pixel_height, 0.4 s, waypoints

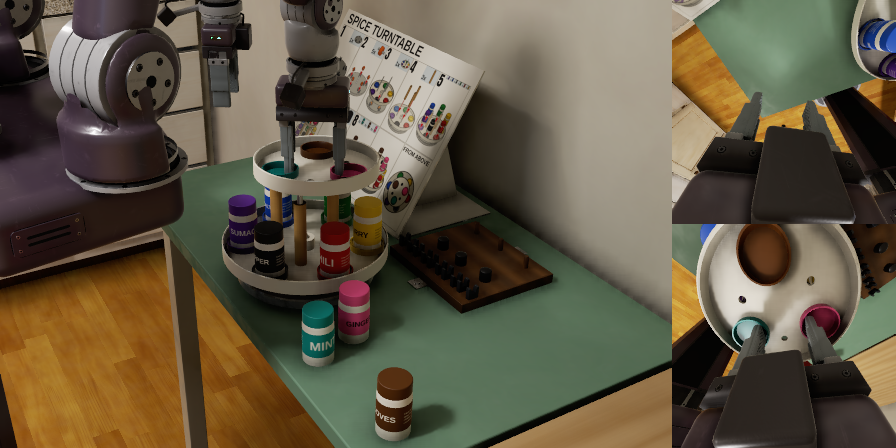R -28 506 1087, 1 100 -1, 100 -1 -8, 59. L -182 503 1368, 0 100 0, -8 0 -100, 60. Base. Camera 704, 0 48 88, 100 0 0

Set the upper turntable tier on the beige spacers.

R302166190501495501490 L225091200 B500500500
